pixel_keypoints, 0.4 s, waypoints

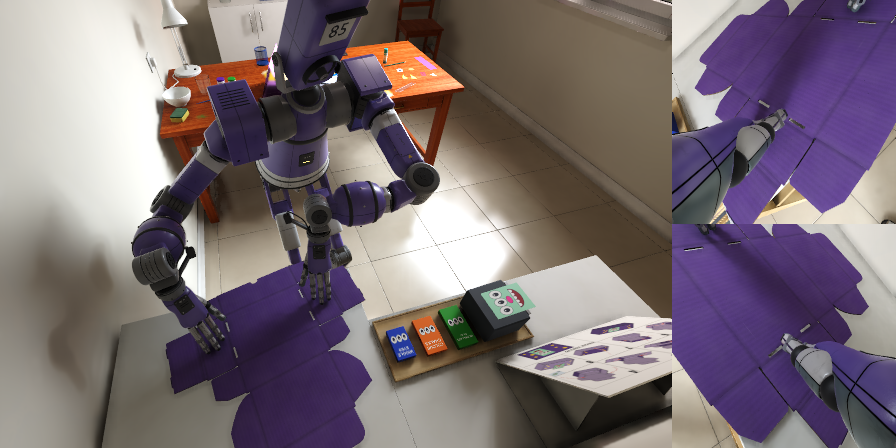R -376 247 873, -27 43 86, 66 73 -16, 28, tips 55 104 75, 26 141 100, 5 153 102, -18 144 97. L -61 131 976, -3 34 94, -8 -94 34, 28, tips 56 -104 75, 26 -139 102, 4 -155 100, -17 -145 98. Base. Camera 1644, -1 -67 -75

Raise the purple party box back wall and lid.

R367598548368601545374616548t500501500i500503496m504487512r500500500 L486544519488547516488563523t500500500i500499498m497518517r500500500 B500500500
